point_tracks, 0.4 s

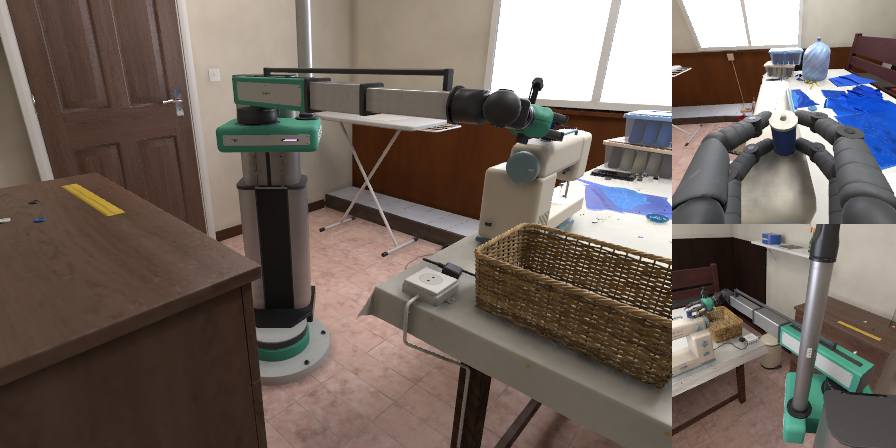R 517 -232 1011, 73 1 68, 65 27 -71, 21, tips 18 -19 146, 18 18 146, -18 20 146, -18 -20 146. Camera 481, -1 -93 -37
0: (526.4, 118.9, 0.929)
1: (538.5, 126.9, 1.026)
2: (555.5, 128.7, 0.997)
3: (0.018, -0.019, 0.146)
4: (0.018, 0.018, 0.146)
5: (-0.018, 0.020, 0.146)
6: (-0.018, -0.020, 0.146)

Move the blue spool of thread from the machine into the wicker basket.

0: (529.4, 98.3, 0.913)
1: (544.4, 108.6, 1.004)
2: (555.6, 109.4, 0.986)
3: (0.018, -0.008, 0.143)
4: (0.018, 0.003, 0.140)
5: (-0.018, 0.003, 0.140)
6: (-0.018, -0.003, 0.140)
